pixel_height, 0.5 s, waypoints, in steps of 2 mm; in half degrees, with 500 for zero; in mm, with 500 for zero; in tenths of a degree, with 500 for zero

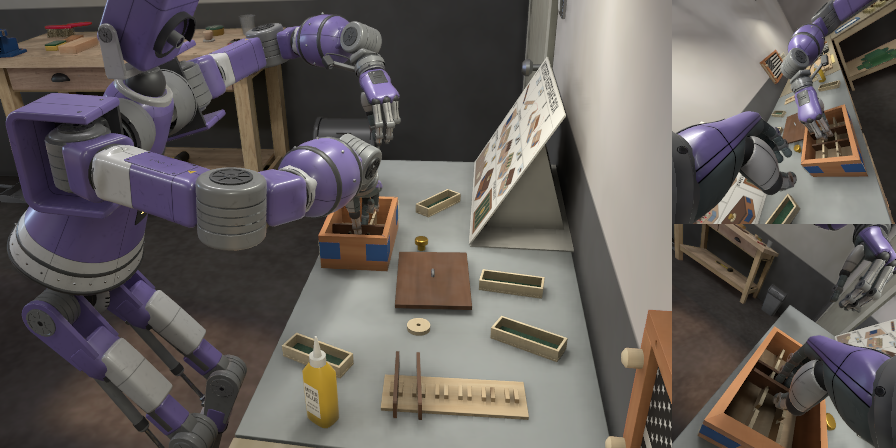R 9 590 1124, -2 100 6, 20 -5 98, 14, tips 14 33 124, 23 61 126, 6 62 126, -11 41 60. L 63 464 1283, 5 99 -16, -30 17 94, 22, tips 15 -29 124, 24 -65 125, 6 -66 125, -10 -40 66. Base. Camera 1507, -3 46 89, 100 6 0

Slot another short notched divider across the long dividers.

R358215468494515498503t501497500i501503500m500503500r501499506 L378136521500500500501t500500500i500499500m500500501r500499499 B500500500
